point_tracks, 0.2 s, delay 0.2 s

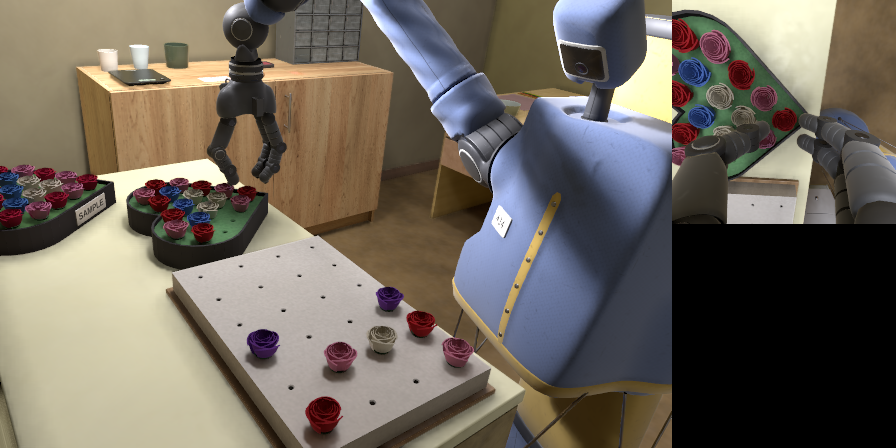R -170 -99 1019, -7 89 45, 80 -22 55, 36, tips 0 -30 177, 15 28 178, -15 29 178. Base. Camera 1256, 8 -89 -44
0: (245.7, 109.4, 0.965)
1: (232.9, 173.7, 1.003)
2: (259.3, 168.7, 1.035)
3: (0.000, -0.030, 0.177)
4: (0.015, 0.028, 0.178)
5: (-0.015, 0.029, 0.178)
base: (0.000, 0.000, 0.000)

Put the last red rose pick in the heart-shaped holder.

0: (266.6, 102.4, 0.898)
1: (251.3, 170.8, 0.940)
2: (280.9, 167.1, 0.965)
5: (-0.015, 0.028, 0.178)
